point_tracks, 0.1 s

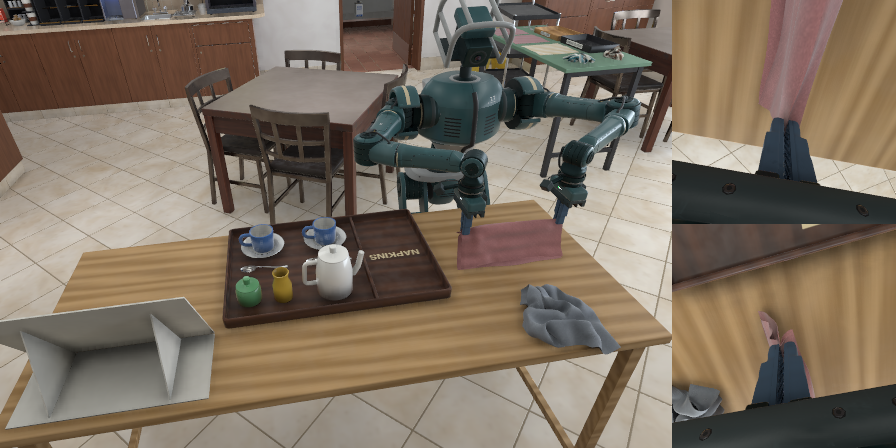R 369 16 1287, 5 83 56, -14 -55 82, 3. L 650 -15 1315, 3 82 57, -15 -56 82, 3. Base. Camera 863, -4 -83 -56
0: (469.1, 192.1, 1.220)
1: (465.8, 230.7, 1.278)
2: (462.7, 226.2, 1.297)
10: (568.4, 181.8, 1.247)
11: (555.6, 215.7, 1.325)
12: (560.0, 220.0, 1.306)
base: (0.000, 0.000, 0.000)

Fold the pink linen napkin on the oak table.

0: (472.4, 189.3, 1.196)
1: (468.9, 229.1, 1.253)
2: (465.5, 224.1, 1.274)
10: (573.8, 179.0, 1.223)
11: (560.2, 213.4, 1.302)
12: (565.3, 218.3, 1.280)
